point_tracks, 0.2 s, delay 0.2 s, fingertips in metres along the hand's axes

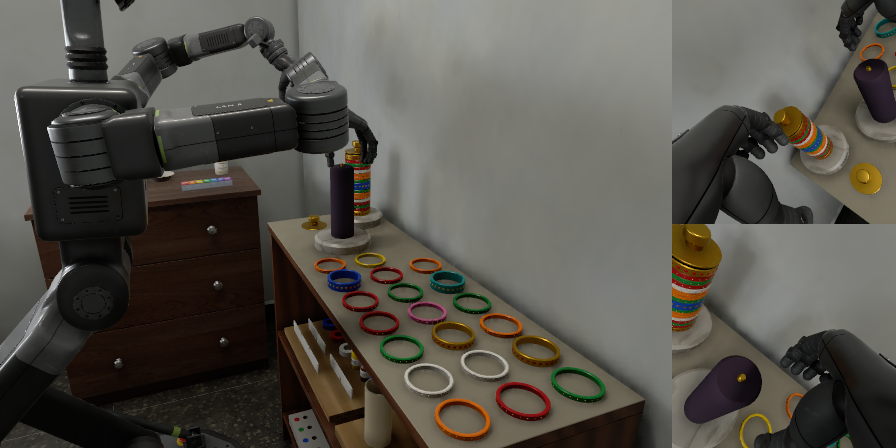R 28 -152 1147, 1 94 34, 90 -16 41, 73, tips 15 3 125, 21 91 126, 4 91 125, -12 92 122, -27 91 108. L -101 -320 1330, 1 94 33, -98 -5 18, 67, tips 15 -6 124, 21 -88 125, 4 -88 125, -13 -88 121, -27 -90 108. Base. Camera 475, -1 -94 -34
0: (346.7, 106.3, 1.107)
1: (329.1, 160.5, 1.128)
2: (364.3, 156.3, 1.167)
3 thumb: (0.015, 0.003, 0.125)
4 index: (0.021, 0.091, 0.126)
5 middle: (0.004, 0.091, 0.125)
6 ring: (-0.012, 0.092, 0.122)
7 little: (-0.027, 0.091, 0.108)
10: (296.3, 59.5, 1.291)
11: (282.7, 105.7, 1.338)
12: (313.6, 105.9, 1.323)
13 thumb: (0.015, -0.006, 0.124)
14 index: (0.021, -0.088, 0.125)
15 middle: (0.004, -0.088, 0.125)
16 ring: (-0.013, -0.088, 0.121)
17 little: (-0.027, -0.090, 0.108)
base: (0.000, 0.000, 0.000)

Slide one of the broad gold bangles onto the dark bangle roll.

0: (366.0, 129.5, 1.035)
1: (342.9, 186.9, 1.058)
2: (387.4, 181.5, 1.095)
3 thumb: (0.015, -0.005, 0.125)
4 index: (0.021, 0.099, 0.125)
5 middle: (0.004, 0.099, 0.125)
6 ring: (-0.012, 0.099, 0.121)
7 little: (-0.028, 0.099, 0.105)
10: (296.4, 59.4, 1.290)
11: (282.7, 105.7, 1.337)
12: (313.7, 105.9, 1.322)
14 index: (0.022, -0.088, 0.125)
